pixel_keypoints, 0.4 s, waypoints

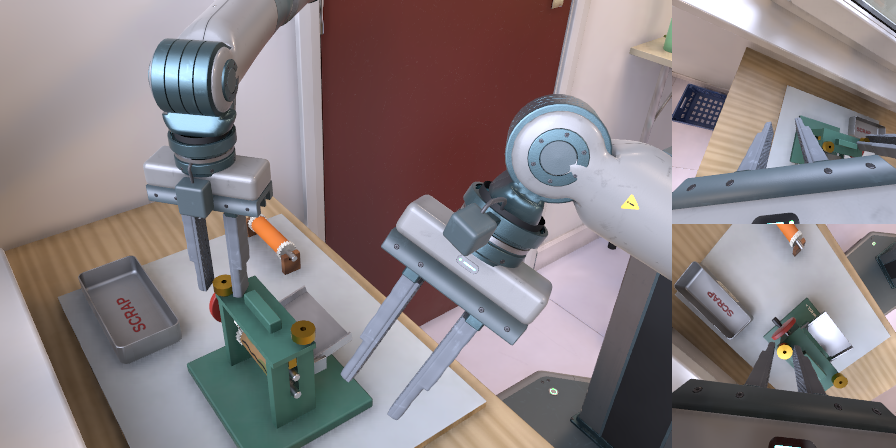R -137 69 773, 1 82 57, 96 15 -23, 34. L 38 144 577, -48 78 40, -78 -59 21, 42. Base. Camera 1428, -1 -82 -58

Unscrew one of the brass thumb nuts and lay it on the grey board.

R375459500386563520389605480 L616591498515704499570769500 B500500500
